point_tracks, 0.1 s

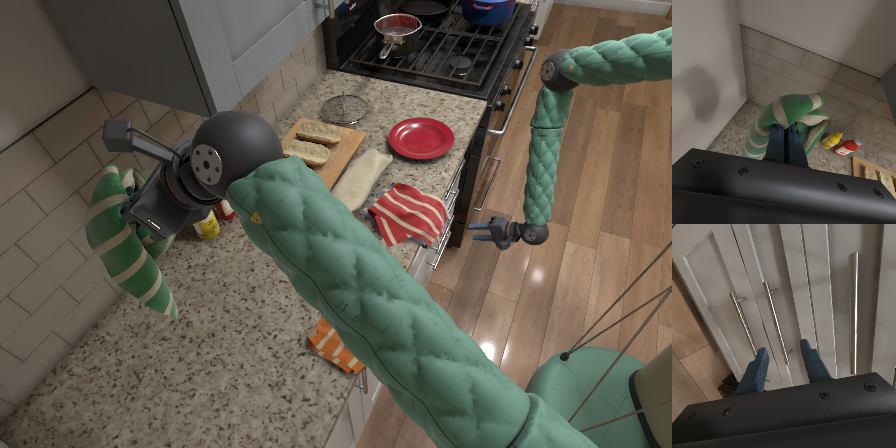R 499 30 1569, -74 1 67, -48 -71 -51, 44. L -257 -18 545, -78 23 59, 23 -76 61, 4. Base. Camera 1366, -8 -64 -76
0: (506.5, 231.2, 1.488)
1: (475.9, 237.4, 1.585)
2: (470.2, 225.0, 1.552)
10: (185.0, 181.1, 0.475)
11: (134.8, 201.6, 0.553)
12: (125.1, 215.5, 0.538)
base: (0.000, 0.000, 0.000)

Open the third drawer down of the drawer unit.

0: (503.4, 232.9, 1.508)
1: (473.5, 238.8, 1.606)
2: (467.9, 226.6, 1.574)
10: (184.6, 181.2, 0.475)
11: (133.9, 202.2, 0.552)
12: (125.2, 214.6, 0.539)
